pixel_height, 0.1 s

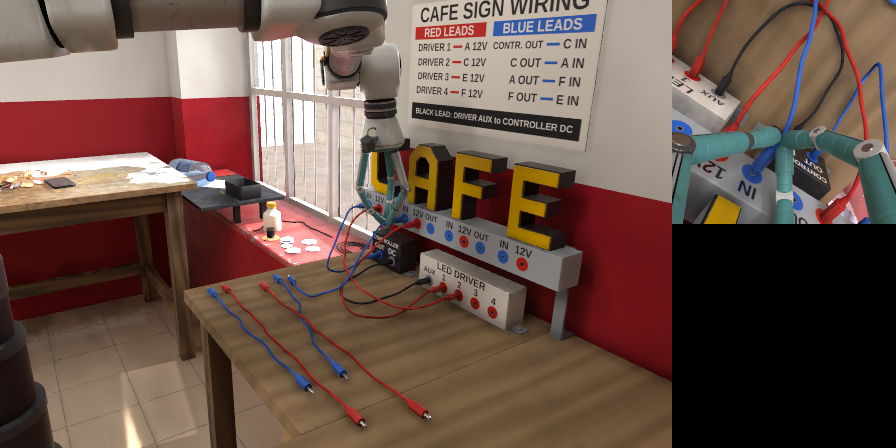R 99 301 981, 8 100 5, -62 1 78, 0, tips 0 -10 199, 1 2 199, -6 4 197. Base. Camera 433, 0 30 95, 100 0 0

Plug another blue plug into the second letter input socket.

R386218133501500499524t500522491i472483483m524485487 B500500500
